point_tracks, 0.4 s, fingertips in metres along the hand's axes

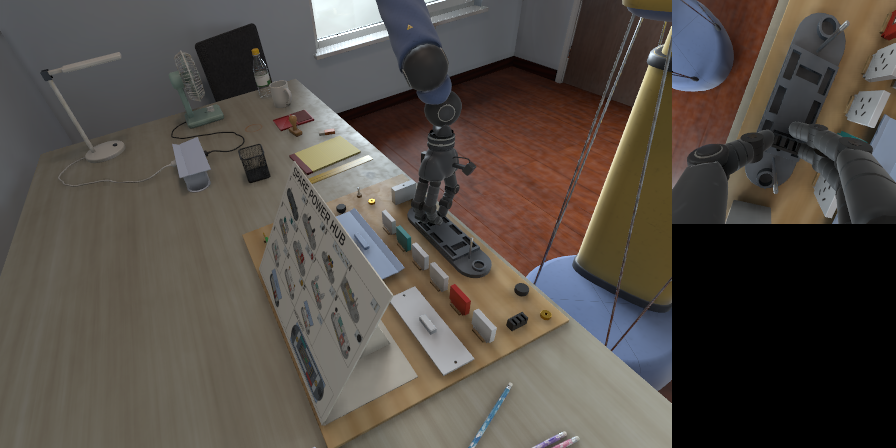R 253 -26 978, 9 84 53, -74 41 -53, 23, tips 0 -24 176, 15 15 175, -15 28 178. Camera 707, -13 -75 -65
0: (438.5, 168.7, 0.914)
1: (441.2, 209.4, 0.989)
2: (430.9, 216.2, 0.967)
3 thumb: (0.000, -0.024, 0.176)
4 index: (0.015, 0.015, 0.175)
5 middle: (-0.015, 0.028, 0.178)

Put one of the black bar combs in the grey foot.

0: (438.5, 169.1, 0.922)
1: (440.0, 211.8, 0.989)
2: (433.5, 215.9, 0.973)
3 thumb: (0.000, -0.016, 0.173)
5 middle: (-0.015, 0.014, 0.174)
